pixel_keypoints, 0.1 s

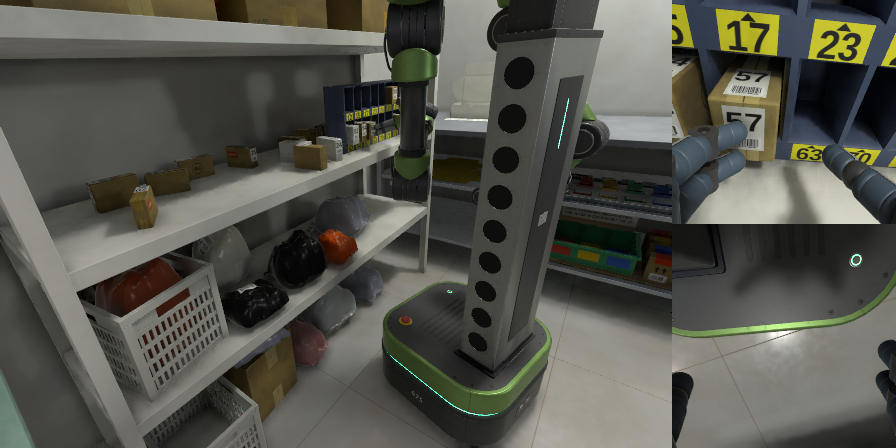R 598 119 1271, 6 91 41, -61 -30 73, 126, tips 0 -75 146, 12 74 147, -12 74 147. L 182 -381 1351, -71 10 69, 62 -36 69, 53, tips 0 36 145, 12 -34 146, -12 -35 147. Base. Camera 1114, -6 -91 -41

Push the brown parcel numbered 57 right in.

R661503500 L574343491551356489543359494t500499500i500500501m500501500 B500500500
